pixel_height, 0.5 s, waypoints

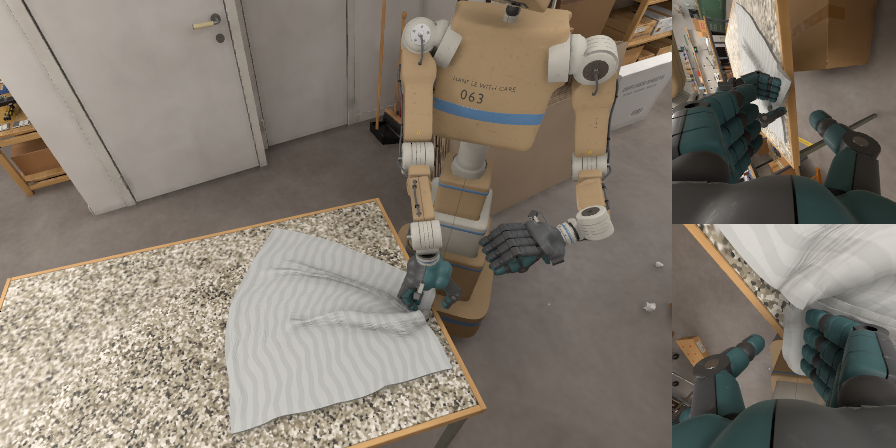R 253 1010 621, 18 98 -9, -89 20 41, 57, tips 0 -43 180, 43 40 183, 14 40 183, -14 40 183, -43 40 183. L 445 928 693, -86 51 -8, 50 86 4, 74, tips 0 52 181, 43 -48 183, 14 -48 183, -14 -48 183, -43 -48 183. Camera 1049, -2 74 68, 100 3 0

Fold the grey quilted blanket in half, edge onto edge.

R396273089498453493501t500499500i500500501m500500500r500500501l500500500 L485264088505505503501t500500500i500499500m500499500r500499500l500499500
